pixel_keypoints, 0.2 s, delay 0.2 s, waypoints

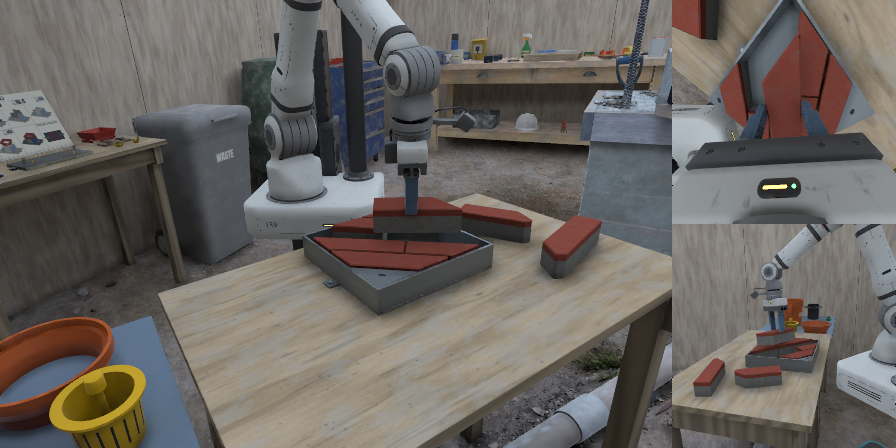R 136 -44 801, 8 86 51, -12 51 -85, 50. Base. Camera 416, -7 -92 -39

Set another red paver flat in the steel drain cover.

R581360546581440537580461554 B500500500
